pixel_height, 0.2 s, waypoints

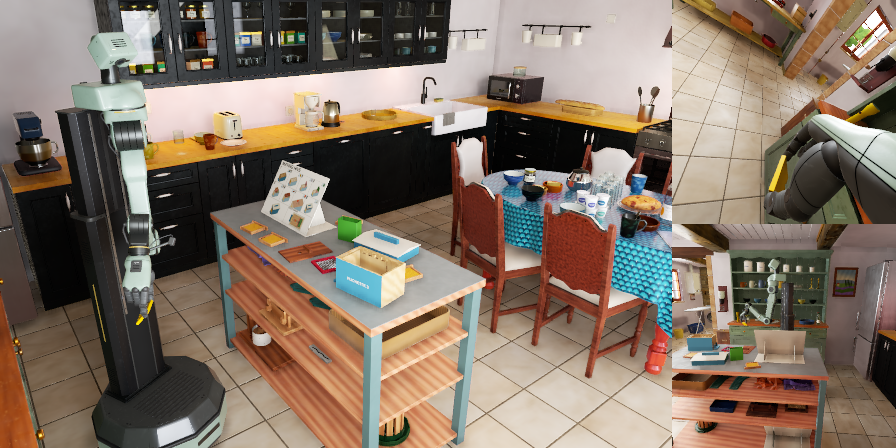R -610 874 1424, -4 99 10, 9 10 -99, 36, tips 21 18 149, 20 93 150, 8 54 76, -14 51 68. Base. Camera 1007, 0 39 92, 100 1 0

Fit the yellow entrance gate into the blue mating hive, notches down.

R146304133500500500485t501518498i502483497m500500500r500500500 B536501533
